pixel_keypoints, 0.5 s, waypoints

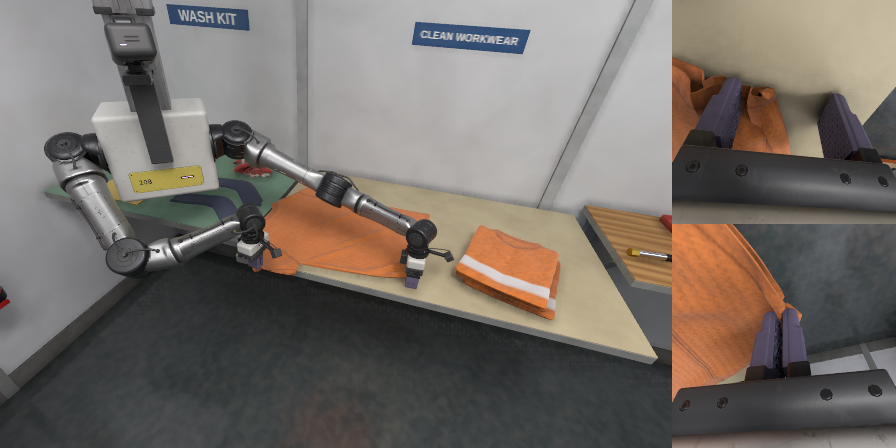R -260 127 1055, -5 82 57, -43 49 -76, 4. L 252 173 1077, -3 82 57, -26 55 -80, 70. Base. Camera 1555, 5 -82 -57

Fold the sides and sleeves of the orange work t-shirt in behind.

R416512501423553504416561497 L580538497573596492574566500 B500500500
